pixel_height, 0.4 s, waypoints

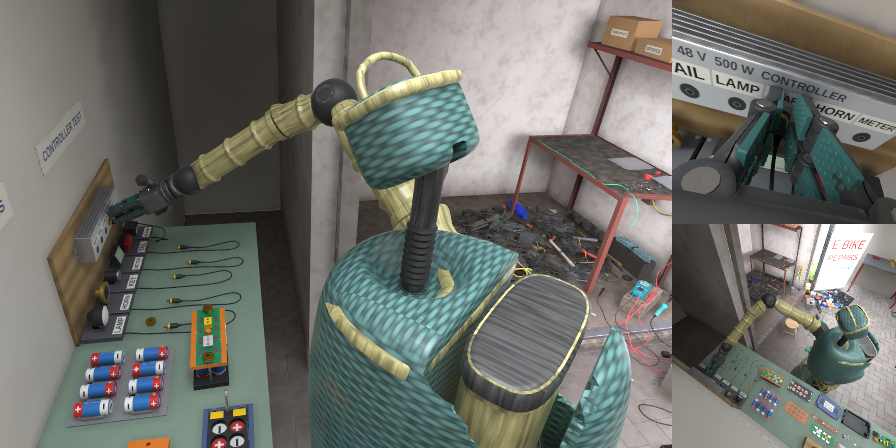R -596 692 1195, -89 42 -17, -19 0 98, 13. Base. Camera 896, 2 50 86, 100 -4 0

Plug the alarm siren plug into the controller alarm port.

R116214204499501502487 B500500502
